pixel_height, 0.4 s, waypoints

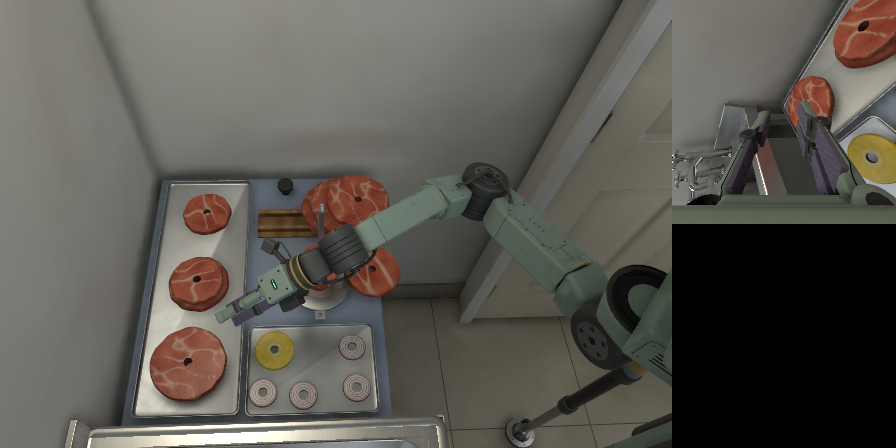R -152 906 387, -80 53 -26, 38 80 47, 35. Base. Camera 1089, 4 84 54, 100 -4 0

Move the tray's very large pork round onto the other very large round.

R234349058468533492500 B500500500
